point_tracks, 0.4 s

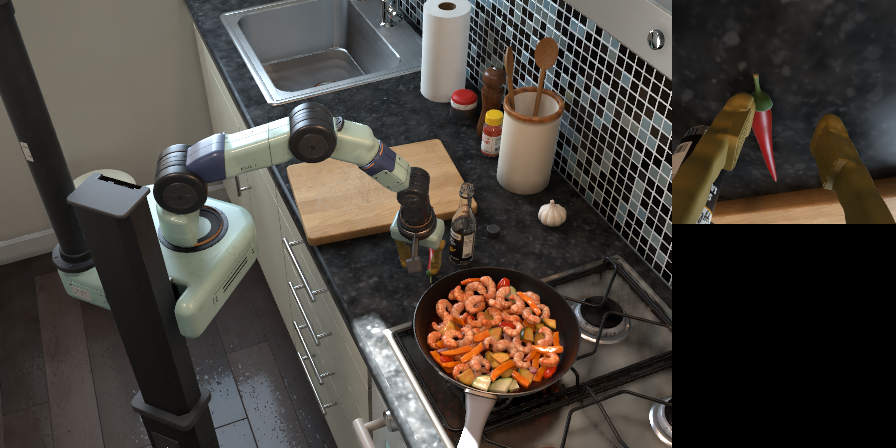R 159 69 1450, 14 57 81, -92 -23 32, 40. Camera 1081, -5 -74 -67
0: (416.0, 223.2, 1.353)
1: (434.9, 263.9, 1.440)
2: (404.6, 256.1, 1.460)

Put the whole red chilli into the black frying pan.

0: (426.4, 214.7, 1.382)
1: (444.2, 258.7, 1.464)
2: (414.3, 251.2, 1.484)
